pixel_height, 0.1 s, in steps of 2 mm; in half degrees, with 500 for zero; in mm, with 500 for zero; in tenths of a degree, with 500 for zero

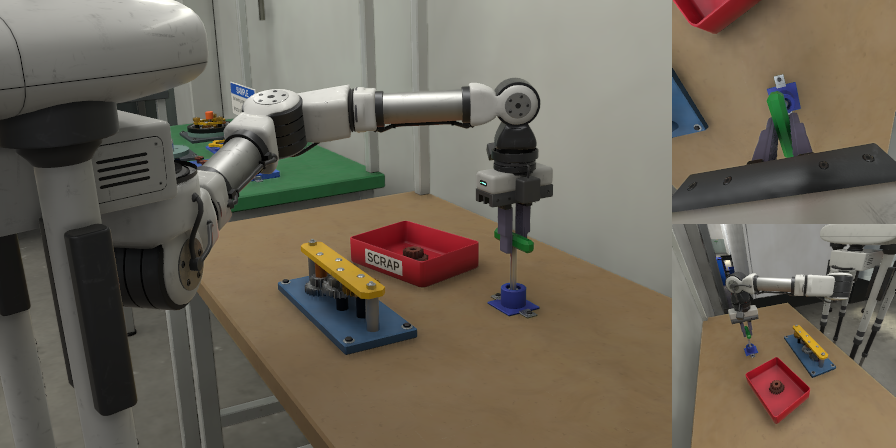R 260 412 1171, 0 100 0, 92 0 39, 17. Base. Camera 1340, -2 30 95, 100 5 0

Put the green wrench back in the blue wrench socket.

R513243464500500500521 B500500500
